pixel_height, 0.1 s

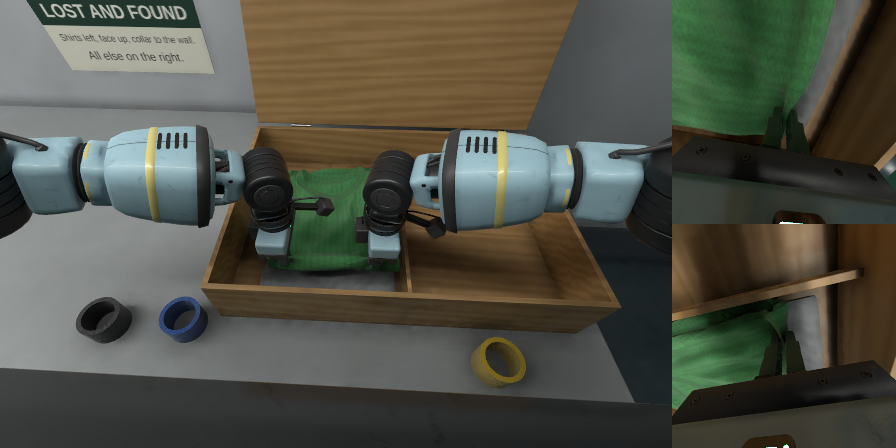R 78 518 321, 0 100 0, -4 0 -100, 7. L -102 518 328, 0 100 0, -5 0 -100, 8. Base. Head 3 52. Camera 587, 0 78 62, 100 0 0

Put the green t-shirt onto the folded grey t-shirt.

R374264069500500500497 L282258068500500500499
